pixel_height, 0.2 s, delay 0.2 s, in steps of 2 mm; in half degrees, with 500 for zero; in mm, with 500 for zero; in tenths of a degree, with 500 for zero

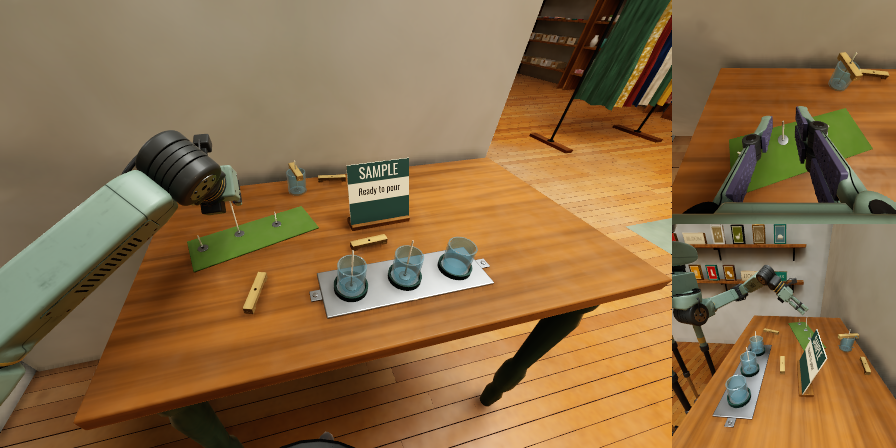R -232 317 488, -17 64 75, 97 0 22, 29. Base. Camera 1289, 0 63 78, 100 0 0

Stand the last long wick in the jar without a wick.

R230203469500500500484 B500500500
